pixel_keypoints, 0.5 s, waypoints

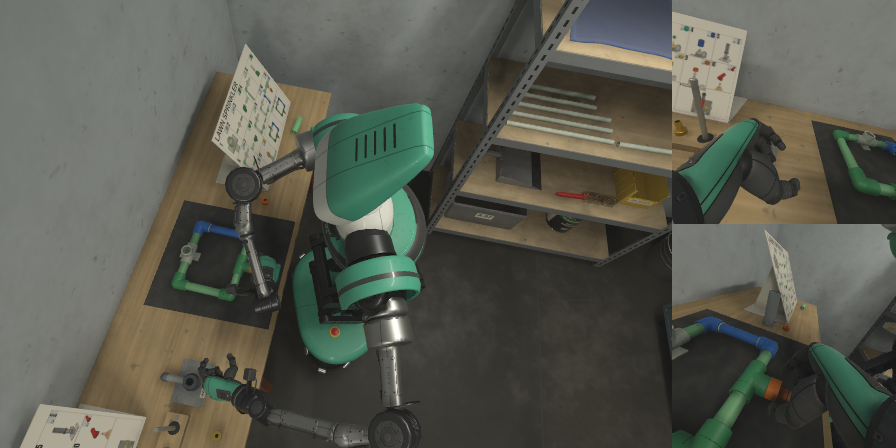R -258 141 1318, -40 12 91, 22 -95 22, 30, tips 15 15 124, 15 77 126, 6 44 74, -10 41 64, -22 40 58. L -327 375 1133, -25 -40 88, 97 -13 22, 30, tips 15 -16 124, 15 -78 125, 7 -43 74, -10 -40 66, -21 -39 59. Base. Camera 1305, 7 -42 -90

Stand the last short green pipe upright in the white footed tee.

R425548461418551471427536468t500500500i500500500m500500501r500500502l501499502 L382750500t500500500i500500500m500500499r500500499l500500500 B500500500
